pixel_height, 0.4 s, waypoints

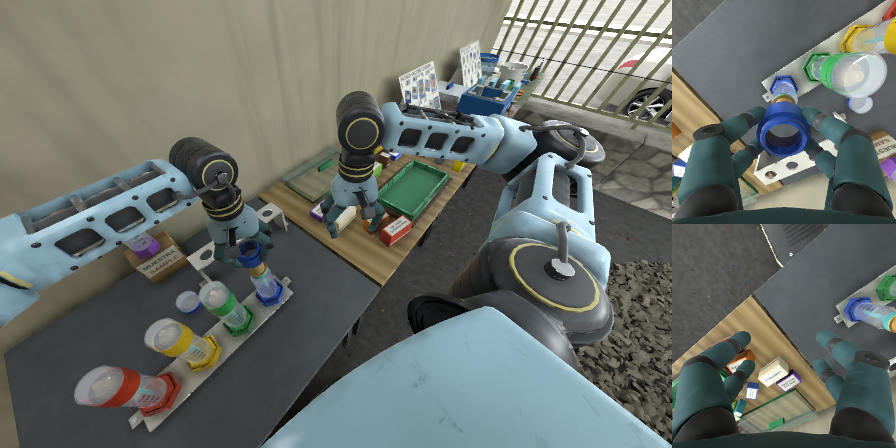R 33 370 321, 0 100 0, -97 0 -22, 68, tips 18 -42 131, 19 42 131, -19 42 131, -19 -42 131. L -187 408 271, 0 100 0, -95 0 -30, 35, tips 19 25 130, 19 -26 131, -19 -26 131, -19 26 131. Base. Camera 633, 0 76 65, 100 0 0

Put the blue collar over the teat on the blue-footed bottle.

R350223264500500500501t500499500i500501500m500501500r500499500 L253261186500500500485t499483494i501526490m501526490r501474491 B500500500
